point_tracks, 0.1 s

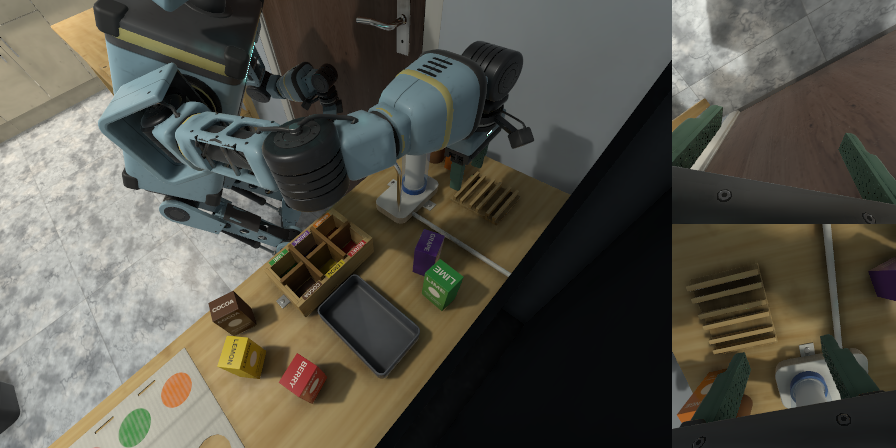R 264 -104 631, 18 60 78, -70 64 -33, 67. L -7 -368 1213, 15 57 81, -3 -81 58, 110. Base. Camera 1399, -15 -57 -81
0: (476.2, 120.6, 0.537)
1: (477.8, 159.2, 0.645)
2: (453.5, 184.3, 0.617)
10: (328.0, 100.7, 1.116)
11: (332.7, 117.7, 1.250)
12: (333.7, 139.1, 1.175)
base: (0.000, 0.000, 0.000)

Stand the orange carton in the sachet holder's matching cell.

0: (481.3, 99.6, 0.566)
1: (482.7, 139.8, 0.673)
2: (459.9, 163.3, 0.645)
10: (327.9, 100.6, 1.116)
11: (332.7, 117.7, 1.251)
12: (333.7, 139.1, 1.175)
